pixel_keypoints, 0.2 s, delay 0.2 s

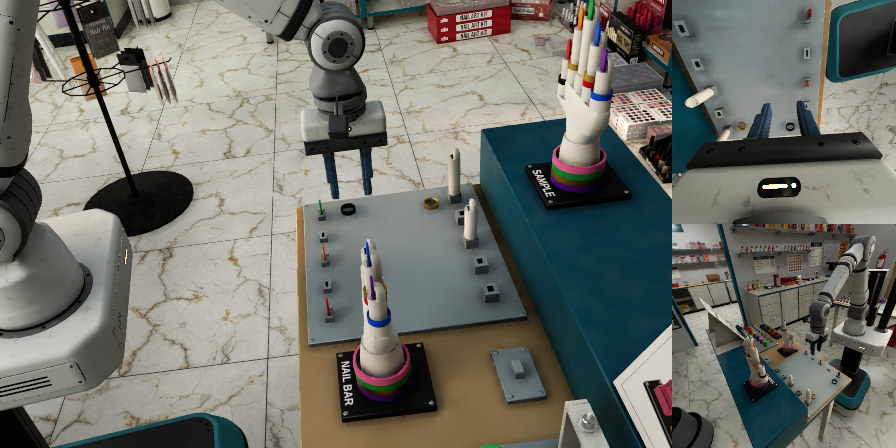R 21 -53 923, 11 79 60, -99 13 2, 36. Camera 649, -12 -79 -60

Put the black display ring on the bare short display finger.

R502348611528444603494451603
